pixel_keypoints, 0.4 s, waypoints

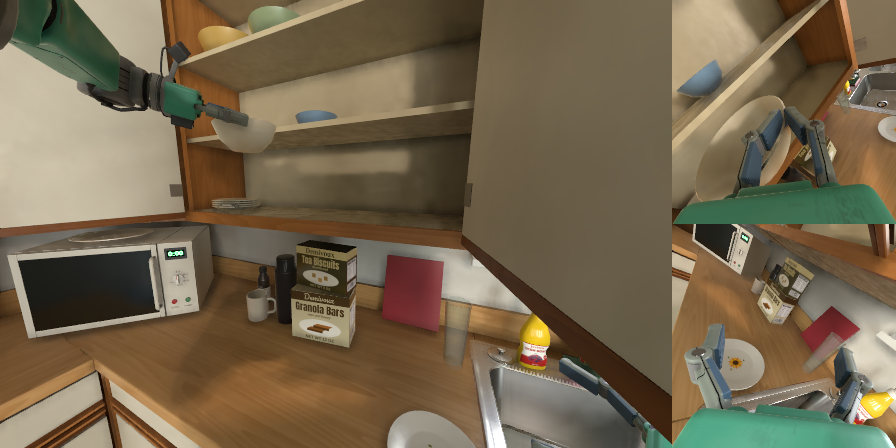R 286 240 306, -58 -7 81, 76 -40 51, 116. L -204 -229 496, 87 11 49, 38 48 -79, 4. Base. Camera 510, 0 -99 -17

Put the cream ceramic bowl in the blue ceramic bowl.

R877846465697789474725673479 L338278482405314490405313480
